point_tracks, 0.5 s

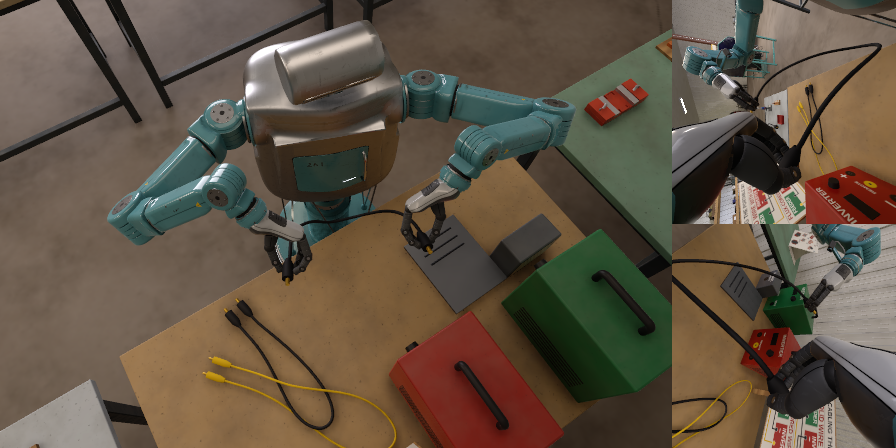R -100 88 1026, 2 87 49, 100 -4 3, 18, tips 15 29 124, 21 61 126, 4 63 125. L 189 31 1047, 10 90 43, 100 -10 -2, 18, tips 17 -32 123, 19 -66 124, 4 -63 126. Base. Camera 1334, -1 -41 -91
0: (283.1, 214.7, 0.967)
1: (278.5, 265.5, 1.025)
2: (296.5, 264.6, 1.026)
3: (0.015, 0.029, 0.124)
4: (0.021, 0.061, 0.126)
5: (0.004, 0.063, 0.125)
10: (422.4, 185.4, 0.996)
11: (432.3, 236.8, 1.047)
12: (414.8, 238.5, 1.048)
13: (0.017, -0.032, 0.123)
14: (0.019, -0.066, 0.124)
15: (0.004, -0.063, 0.126)
base: (0.000, 0.000, 0.000)

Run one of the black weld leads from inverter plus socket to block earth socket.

0: (283.0, 214.5, 0.967)
1: (281.9, 265.1, 1.025)
2: (292.9, 264.5, 1.026)
3: (0.017, 0.051, 0.117)
4: (0.020, 0.046, 0.121)
5: (0.004, 0.057, 0.123)
10: (422.4, 185.3, 0.996)
11: (428.9, 237.0, 1.047)
12: (418.2, 238.0, 1.047)
13: (0.014, -0.050, 0.117)
14: (0.020, -0.056, 0.122)
15: (0.004, -0.054, 0.123)
base: (-0.001, -0.001, 0.288)
